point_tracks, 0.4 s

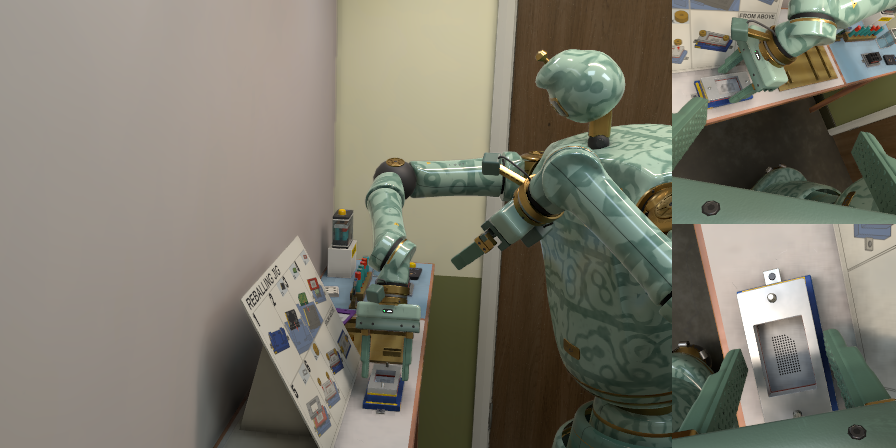R 87 261 1348, -7 98 -16, -99 -5 15, 59. L 224 26 1171, -41 43 81, 66 -47 59, 110. Camera 1307, 2 -97 -22
0: (388.3, 303.3, 1.367)
1: (406.7, 373.3, 1.342)
2: (361.9, 369.8, 1.354)
10: (530.2, 205.4, 1.074)
11: (504.3, 220.4, 1.209)
12: (457.7, 261.5, 1.132)

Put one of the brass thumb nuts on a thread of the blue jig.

0: (388.1, 301.0, 1.367)
1: (407.9, 371.1, 1.341)
2: (360.3, 367.4, 1.354)
10: (530.2, 205.3, 1.074)
11: (504.3, 220.4, 1.209)
12: (457.7, 261.4, 1.132)
